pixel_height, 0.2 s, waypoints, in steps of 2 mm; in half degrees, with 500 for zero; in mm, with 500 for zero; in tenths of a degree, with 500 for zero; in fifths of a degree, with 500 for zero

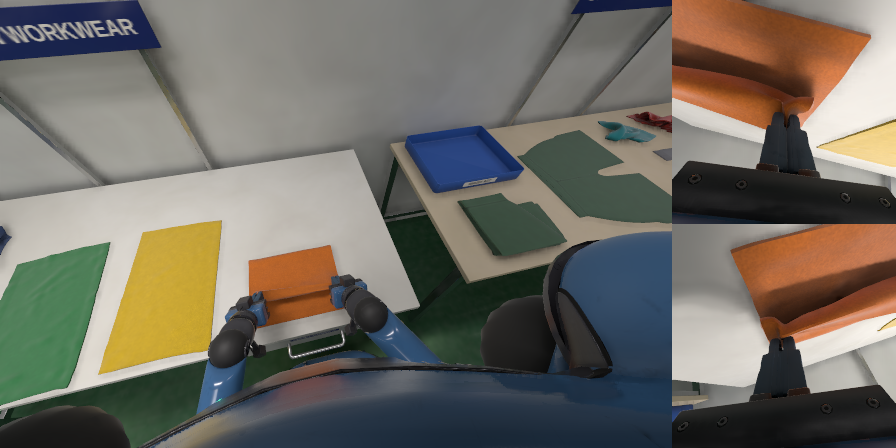R 0 703 274, -34 71 62, -93 -19 -30, 2. L -234 707 224, -6 72 70, -98 10 -19, 4. Base. Head -12 55. Camera 1597, 0 82 57, 100 0 0

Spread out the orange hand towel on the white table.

R338288437500499503498 L258305435500500499496 B500500500
